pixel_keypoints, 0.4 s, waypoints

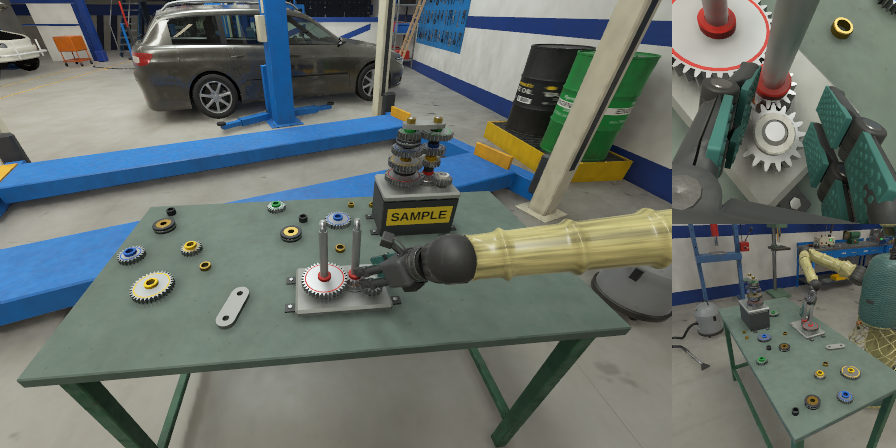R 84 112 701, -49 23 84, 75 -37 54, 45. Base. Head -11 35. Camera 583, 0 -82 -58

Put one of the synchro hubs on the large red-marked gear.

R584537498535560491556539502 B500500500
